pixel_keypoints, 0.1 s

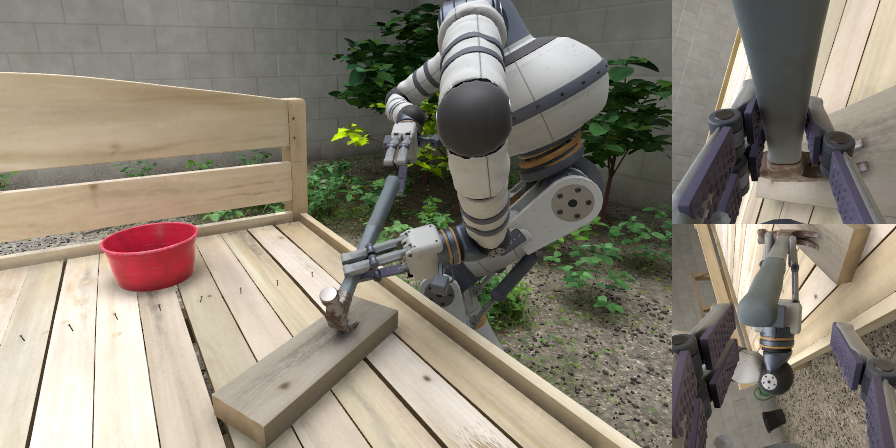R 130 -105 945, -24 68 -70, 18 74 65, 66. L 33 79 757, -97 25 5, 22 69 69, 26. Camera 470, -1 -94 -33

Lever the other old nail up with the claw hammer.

R567379500 L588544511521573496519561521
